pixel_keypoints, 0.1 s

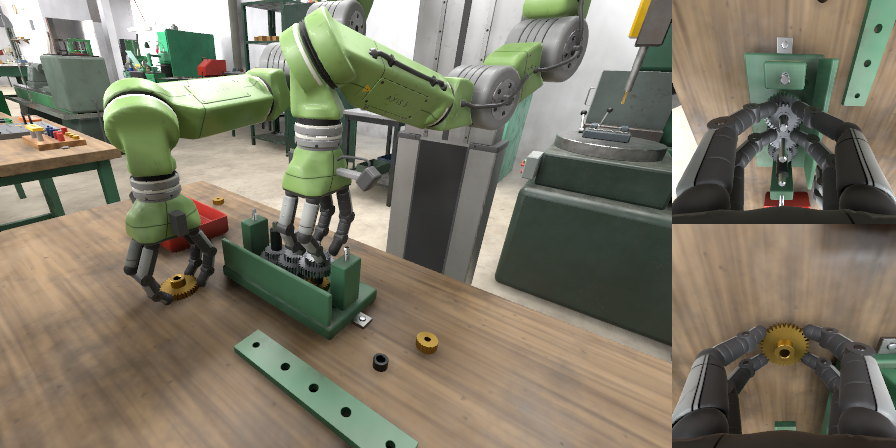R -252 93 526, -3 90 44, 61 -33 72, 40, tips 18 -27 147, 18 29 146, -18 28 147, -18 -28 147. L -28 34 486, -3 90 43, -62 32 -72, 15, tips 19 15 146, 18 -16 146, -18 -15 146, -18 15 146. Base. Camera 1176, 3 -90 -44

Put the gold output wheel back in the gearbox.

R328484502329596513355576493t500508498i500488497m500488497r500510497 L483383464471516460492500476t499506500i500496500m500495500r500506500 B500500500
